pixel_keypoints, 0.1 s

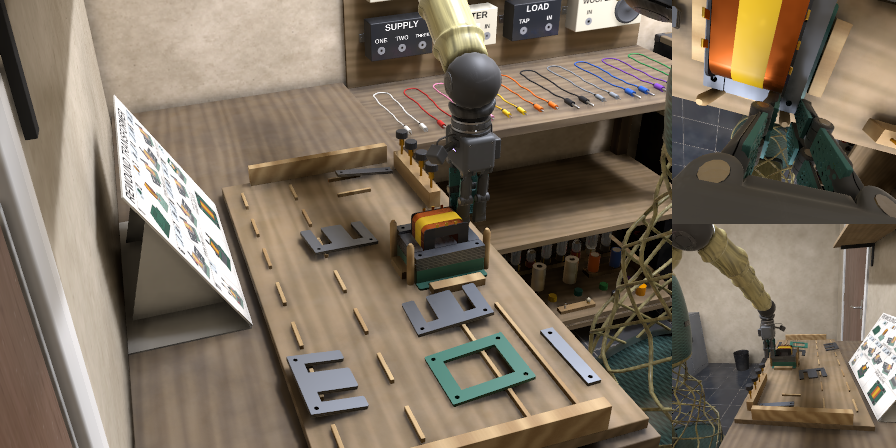R 226 -26 1281, 5 86 51, -28 -47 84, 19. Camera 728, -5 -86 -51

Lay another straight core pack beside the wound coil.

R632381500635486496623467503
